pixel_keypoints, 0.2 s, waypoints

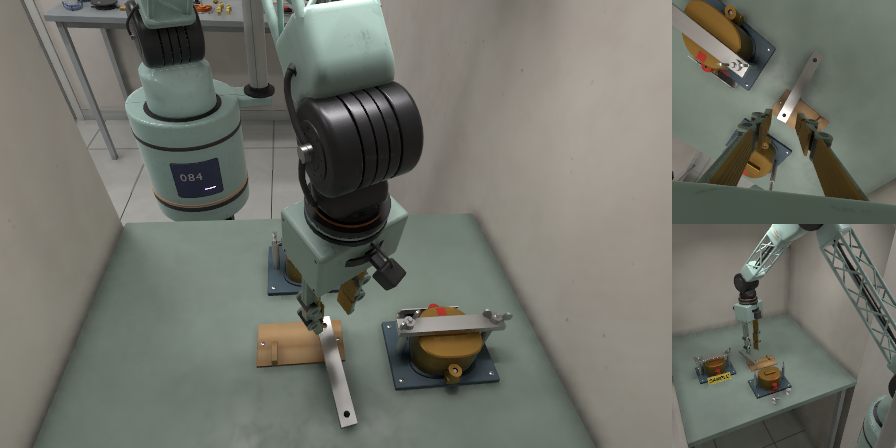R -8 133 597, -8 61 79, -81 42 -40, 48. Base. Camera 625, 6 -72 -69

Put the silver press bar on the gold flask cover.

R508647452522685452479701473 B500500500
